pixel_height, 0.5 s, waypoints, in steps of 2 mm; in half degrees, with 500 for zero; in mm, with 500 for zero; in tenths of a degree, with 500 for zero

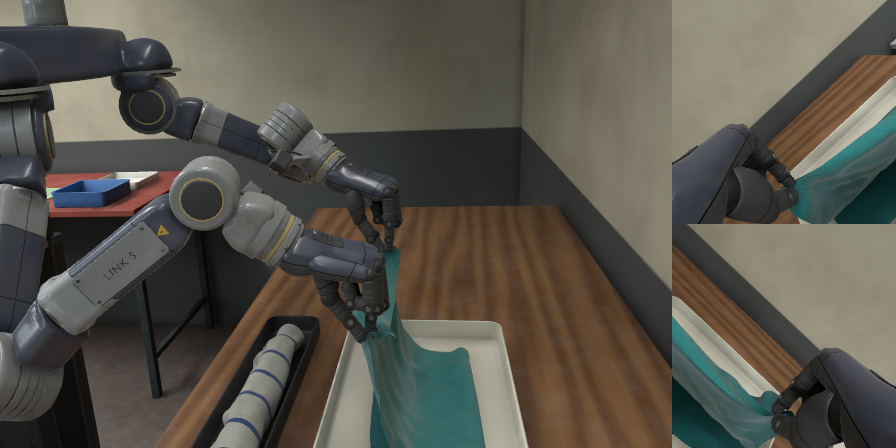R 19 314 645, 25 97 1, 97 -25 6, 0, tips 11 37 124, 18 49 125, 7 45 62, -10 43 56, -22 42 51. L 59 302 903, 23 97 -9, -91 25 34, 0, tips 14 -38 125, 17 -51 125, 6 -45 63, -10 -43 56, -22 -42 51. Base. Camera 1351, -2 28 96, 100 6 0

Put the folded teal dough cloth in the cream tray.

R336385479500500503500t506519494i502483492m500500500r500500500l500500500 L360290484501500503500t503480493i502518492m500500500r500500500l500500501 B500500500
